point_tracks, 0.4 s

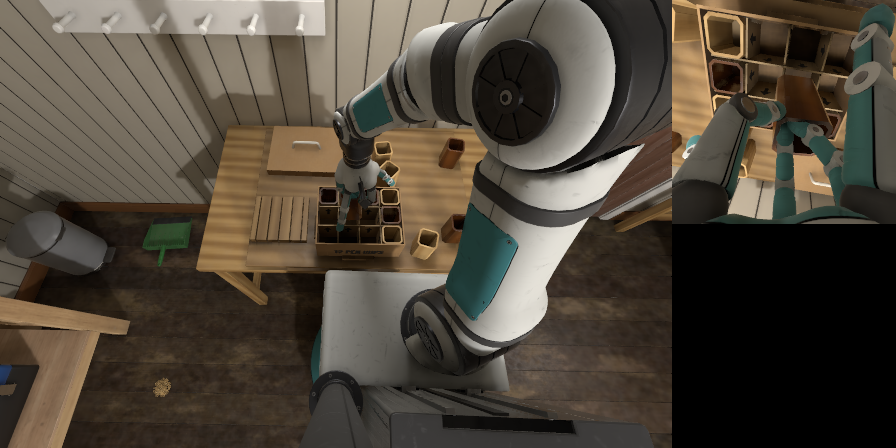R 58 -69 772, 8 49 87, -68 -61 41, 6, tips 0 -11 144, 96 -31 143, 6 9 144, -6 10 144, -96 -31 142. Base. Camera 902, 0 -42 -91
0: (356.1, 166.9, 0.668)
1: (360.5, 199.6, 0.767)
2: (353.5, 193.9, 0.777)
3: (0.000, -0.011, 0.144)
4: (0.096, -0.031, 0.143)
5: (0.006, 0.009, 0.144)
6: (-0.006, 0.010, 0.144)
7: (-0.096, -0.031, 0.142)
base: (0.000, 0.000, 0.000)

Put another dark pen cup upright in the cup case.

0: (353.5, 167.8, 0.668)
1: (357.2, 199.9, 0.767)
2: (351.7, 195.6, 0.775)
3: (0.000, 0.000, 0.137)
4: (0.100, -0.032, 0.140)
5: (0.001, 0.001, 0.139)
6: (-0.001, 0.002, 0.138)
7: (-0.096, -0.031, 0.143)
